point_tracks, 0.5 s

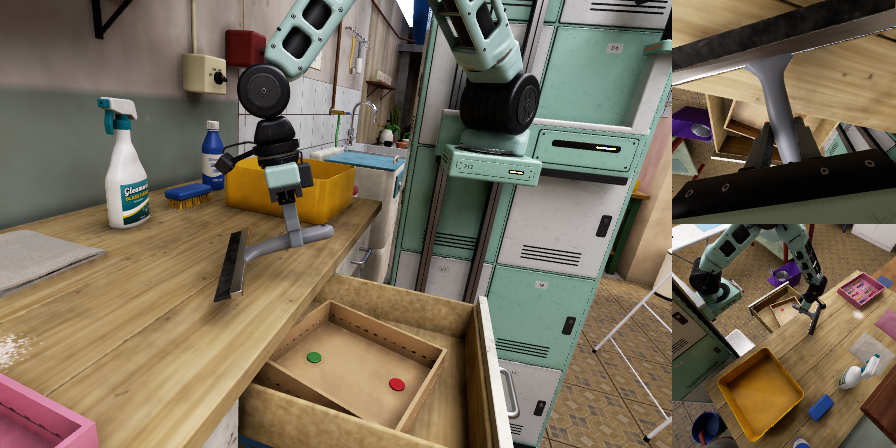R -67 19 591, 16 94 30, -17 -27 95, 29. Camera 1183, 10 -94 -32
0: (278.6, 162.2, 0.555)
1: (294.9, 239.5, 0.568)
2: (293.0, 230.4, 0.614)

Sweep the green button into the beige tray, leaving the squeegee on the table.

0: (230.3, 192.9, 0.512)
1: (222.9, 273.7, 0.532)
2: (226.8, 268.6, 0.552)
